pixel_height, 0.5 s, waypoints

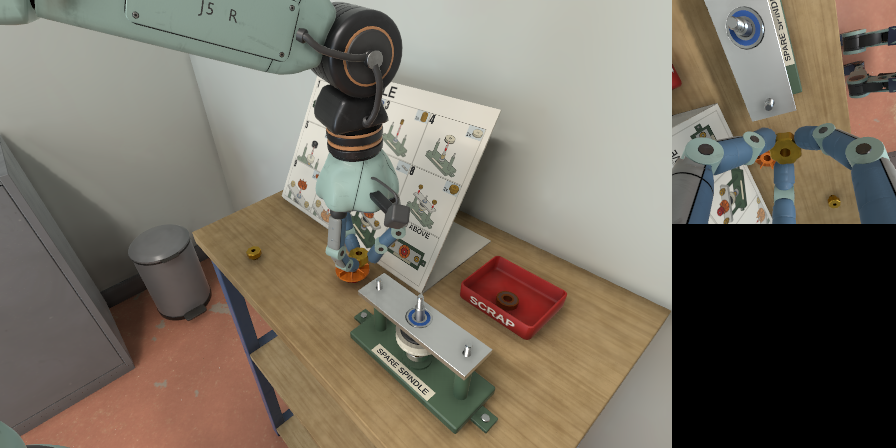R 3 340 392, -1 100 1, -99 -1 11, 21, tips 0 -16 146, 16 9 146, -18 10 147. Base. Camera 486, -5 59 80, 100 9 0

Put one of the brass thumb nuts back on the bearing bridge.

R378266135500475500485t500514493i484492491m518489490 B500500500
